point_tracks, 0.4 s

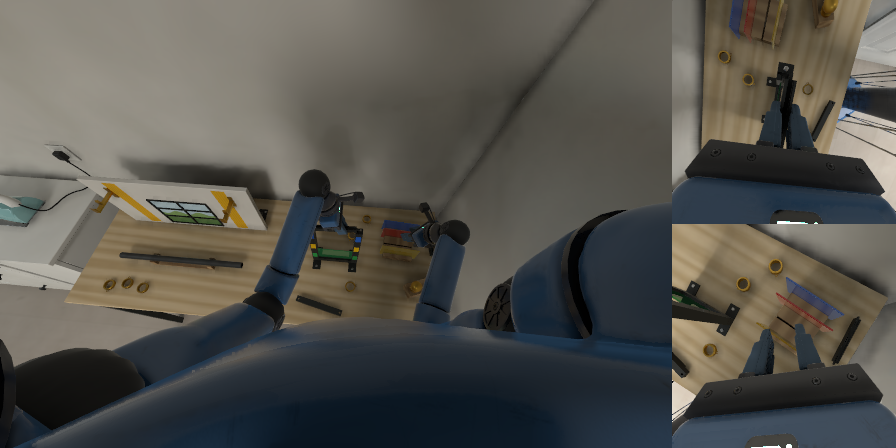R 266 36 887, -28 5 96, 83 -50 26, 32. L 20 13 768, 32 48 82, -9 88 -48, 13. Base. Camera 989, 0 -48 -88
0: (429.4, 232.7, 0.772)
1: (402.7, 236.6, 0.880)
2: (413.3, 229.4, 0.894)
10: (328.1, 207.0, 0.670)
11: (340.8, 231.9, 0.760)
12: (341.6, 222.5, 0.776)
base: (0.000, 0.000, 0.000)

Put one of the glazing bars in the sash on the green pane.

0: (429.4, 232.7, 0.772)
1: (402.7, 236.7, 0.880)
2: (413.3, 229.5, 0.894)
10: (327.6, 207.5, 0.685)
11: (340.1, 231.4, 0.776)
12: (340.9, 223.1, 0.790)
